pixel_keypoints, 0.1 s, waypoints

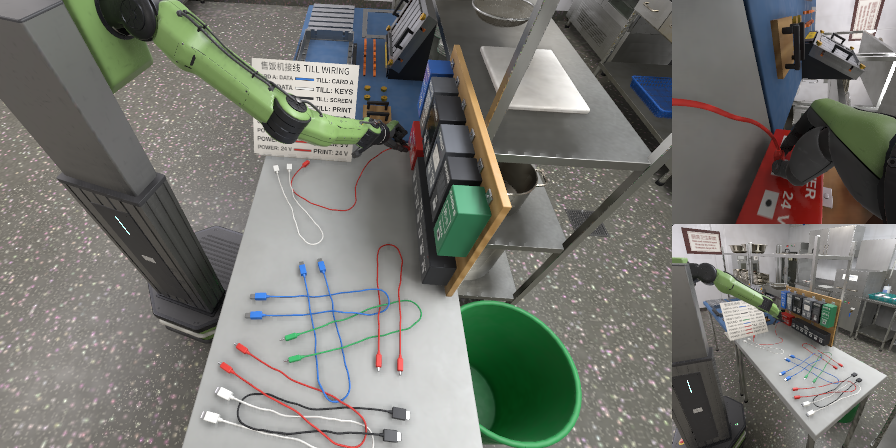R 233 -260 1150, 77 41 48, 6 -81 59, 0, tips 17 37 123, 17 58 126, 6 45 62, -10 43 55. Base. Camera 1628, 2 -61 -79

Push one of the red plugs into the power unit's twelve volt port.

R543355498569387497568381497t502528487i505469484m500500500r500499501 B500500499
